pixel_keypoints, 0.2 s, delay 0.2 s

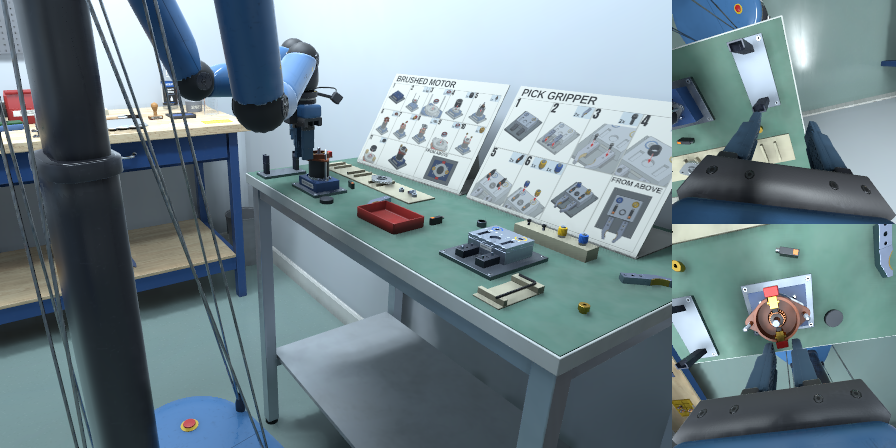R -80 -176 1246, -1 93 36, 55 30 -78, 24. L -120 -266 1465, -1 93 36, -13 -35 93, 62. Base. Camera 380, 1 -93 -36

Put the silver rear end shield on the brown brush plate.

R475291490469361507484371478 L458300500 B500500500
